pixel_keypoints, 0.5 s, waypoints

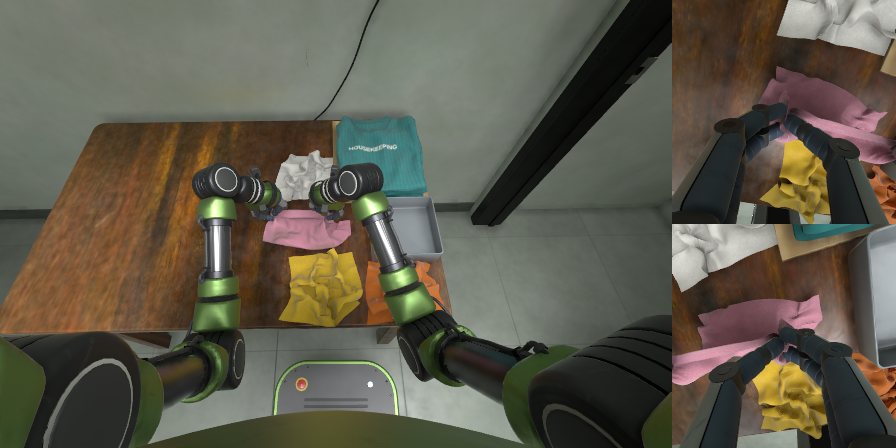R -23 -31 853, -1 31 95, 99 15 -3, 0, tips 0 -8 146, 12 4 147, -12 5 147. L -179 -31 852, 0 30 95, 98 -20 7, 0, tips 0 8 146, 12 -5 147, -12 -5 147. Base. Head 0 60. Camera 859, 0 -50 -87

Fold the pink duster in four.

R490469520487493516494495517t500513494i500491496m500490496 L426470521440493517433495517t500488495i500511495m500509496 B500500500 E501500
